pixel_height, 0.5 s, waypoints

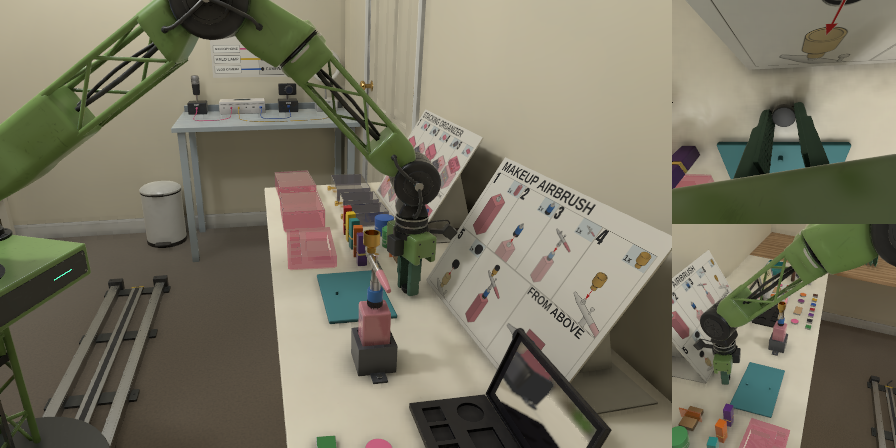R 147 513 911, 0 100 0, 41 0 -91, 27. Base. Camera 515, 0 37 93, 100 0 0

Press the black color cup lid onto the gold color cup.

R407284017500500500473 B500500500
